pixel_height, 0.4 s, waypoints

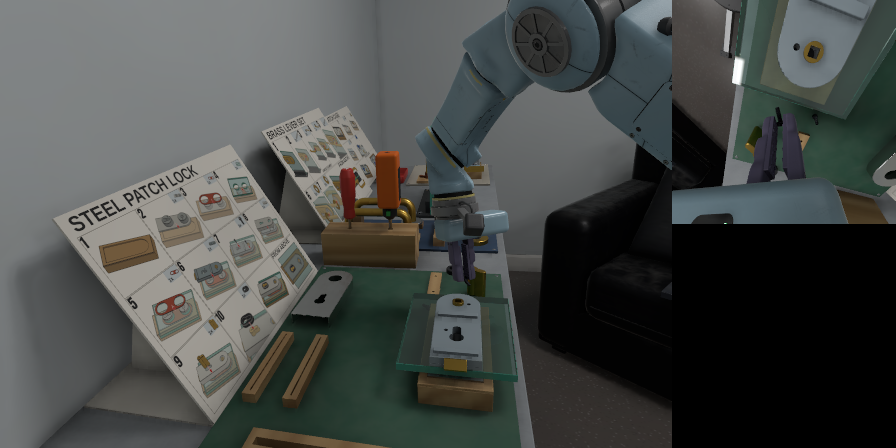R 167 329 652, 5 97 -23, -97 -1 -25, 8. Base. Camera 403, -3 34 94, 100 8 0

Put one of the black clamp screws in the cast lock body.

R456270103553500514493 B500500500
